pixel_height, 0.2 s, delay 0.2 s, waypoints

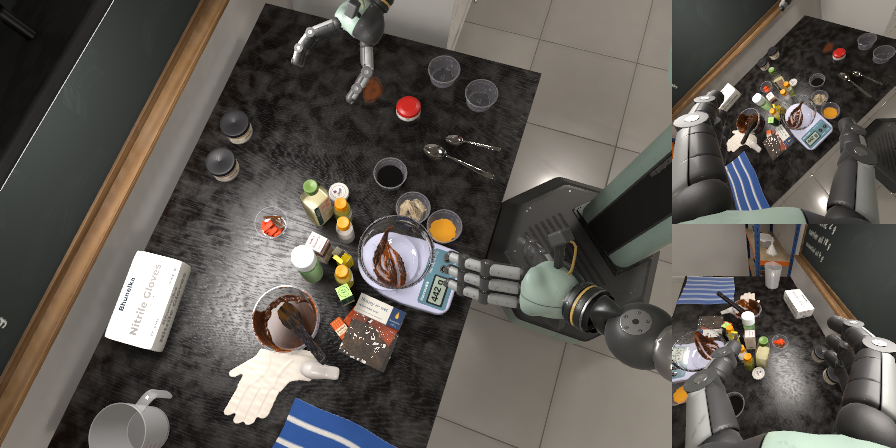R -97 840 564, -60 43 -67, -79 -23 57, 100, tips 0 -61 146, 23 56 147, 0 56 147, -23 56 147. L 162 792 199, -57 59 57, 82 42 40, 126, tips 0 76 145, 23 -74 147, 0 -74 147, -23 -74 147. Camera 1238, -9 95 31, 100 9 0

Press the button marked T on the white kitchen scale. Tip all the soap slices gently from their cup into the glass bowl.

R297096396508498484497t500504500i500501500m500501500r500501500 L477231413462490513500
